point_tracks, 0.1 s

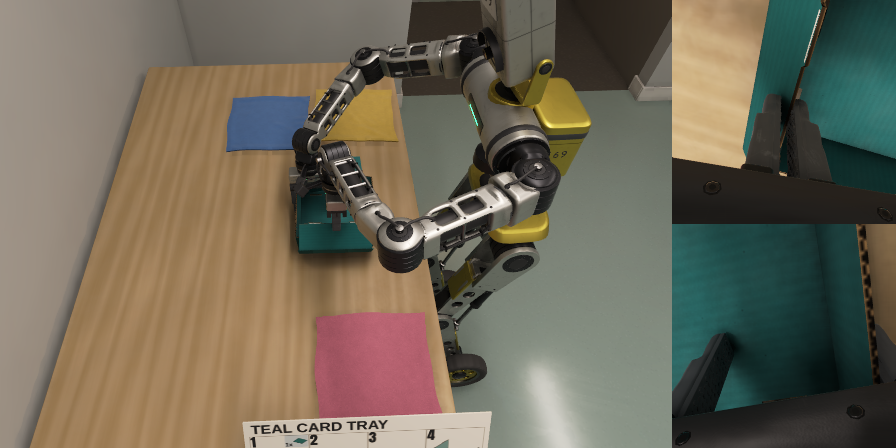R -70 -53 1451, 4 80 60, -100 6 -1, 81. L 1 0 1263, 2 73 69, -4 -69 73, 7. Base. Camera 1128, 0 -61 -79
0: (307.9, 169.2, 1.379)
1: (328.3, 203.7, 1.452)
2: (293.5, 205.8, 1.451)
10: (334.6, 186.1, 1.180)
11: (335.2, 219.4, 1.272)
12: (335.7, 226.7, 1.253)
base: (0.000, 0.000, 0.000)

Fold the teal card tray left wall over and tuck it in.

0: (309.0, 172.1, 1.388)
1: (328.1, 206.7, 1.462)
2: (293.7, 208.0, 1.459)
10: (333.8, 186.0, 1.183)
11: (334.4, 219.6, 1.274)
12: (334.7, 225.2, 1.260)
